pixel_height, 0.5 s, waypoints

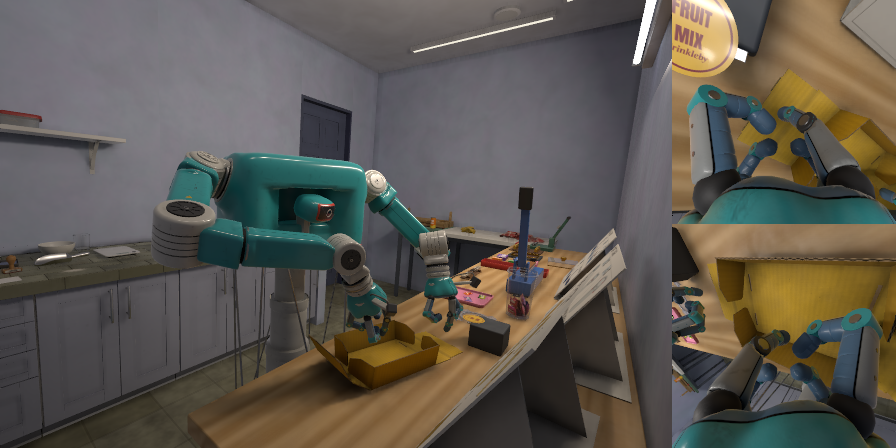R 115 319 670, 44 86 27, -89 36 28, 6, tips 0 0 123, 20 0 91, 0 19 91, -20 0 91. L 300 349 775, 14 94 -29, 44 -33 -83, 6, tips 0 0 123, 19 0 91, 0 -19 91, -19 0 91. Base. Camera 399, 1 13 99, 100 -5 0

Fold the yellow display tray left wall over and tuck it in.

R380330080500500500501i500500500m500500500r500500500 L448328035499490498499t500500500i500500500m500500500r500500500 B500500500
